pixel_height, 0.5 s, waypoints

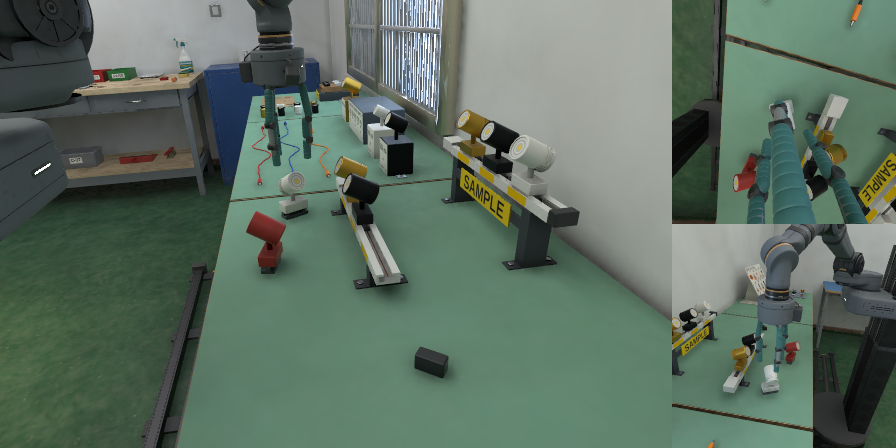R -113 246 852, 0 100 0, 43 1 90, 66. Camera 382, -2 44 90, 100 5 0

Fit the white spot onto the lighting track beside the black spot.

R289180075499501500500
